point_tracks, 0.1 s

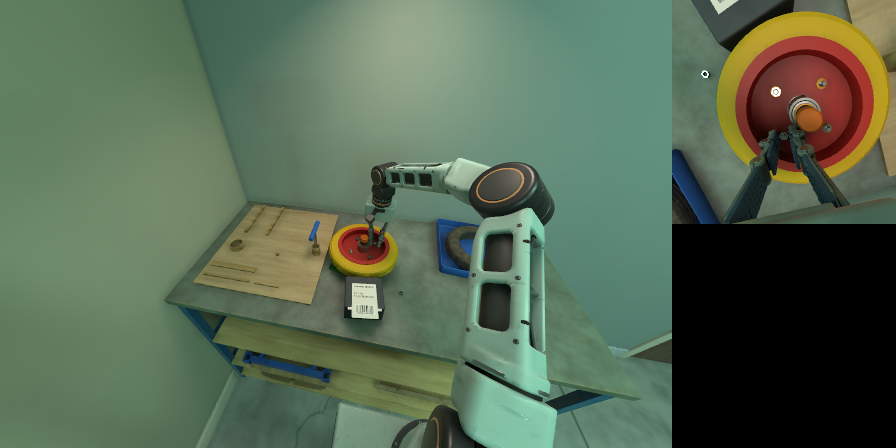R 149 63 851, 0 75 66, -95 -20 23, 18. Base. Camera 1594, 0 -76 -65
0: (378.2, 215.2, 0.772)
1: (379.3, 240.7, 0.847)
2: (369.4, 238.6, 0.856)
base: (0.000, 0.000, 0.000)

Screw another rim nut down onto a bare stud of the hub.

0: (378.4, 215.3, 0.772)
1: (379.4, 239.5, 0.853)
2: (369.4, 239.8, 0.851)
